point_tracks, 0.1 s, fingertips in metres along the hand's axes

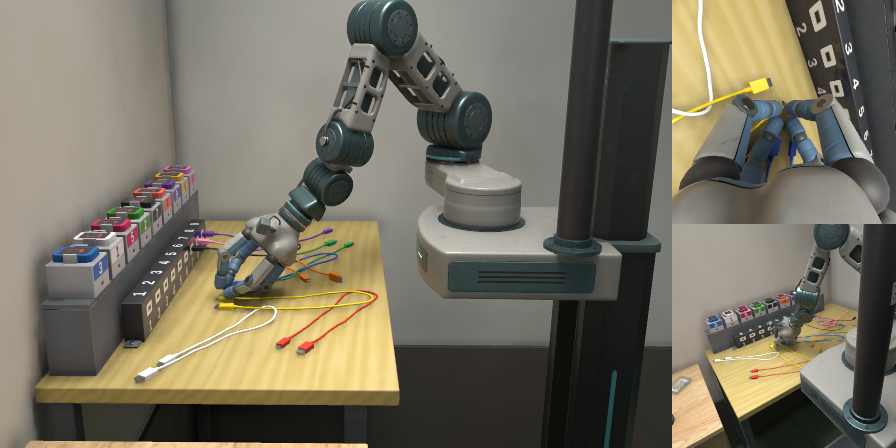R -193 113 1281, -68 73 6, -34 -39 86, 14, tips 0 -16 158, 17 0 157, 0 17 157, -15 0 157. Base. Camera 479, 0 -96 -27
0: (273.7, 237.3, 1.274)
1: (230.8, 289.7, 1.267)
2: (226.9, 281.0, 1.296)
3 thumb: (0.000, -0.016, 0.158)
4 index: (0.017, 0.000, 0.157)
5 middle: (0.000, 0.017, 0.157)
6 ring: (-0.015, 0.000, 0.157)
base: (0.000, 0.000, 0.000)

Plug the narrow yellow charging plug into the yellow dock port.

0: (273.2, 239.6, 1.274)
1: (230.0, 291.2, 1.269)
2: (226.7, 283.9, 1.294)
3 thumb: (0.000, -0.016, 0.157)
4 index: (0.013, 0.000, 0.157)
5 middle: (0.000, 0.013, 0.157)
6 ring: (-0.011, 0.000, 0.158)
